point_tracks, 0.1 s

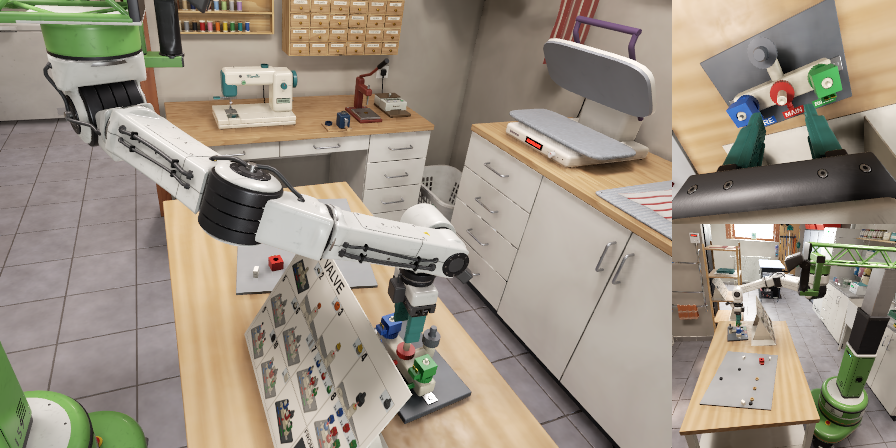R 139 200 905, -7 84 53, 24 53 -81, 48. Base. Camera 769, 7 -84 -53
0: (415.4, 276.8, 0.841)
1: (399.4, 312.7, 0.933)
2: (412.2, 337.3, 0.878)
base: (0.000, 0.000, 0.000)

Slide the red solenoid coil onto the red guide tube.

0: (411.8, 273.8, 0.849)
1: (396.8, 309.7, 0.941)
2: (408.3, 334.0, 0.885)
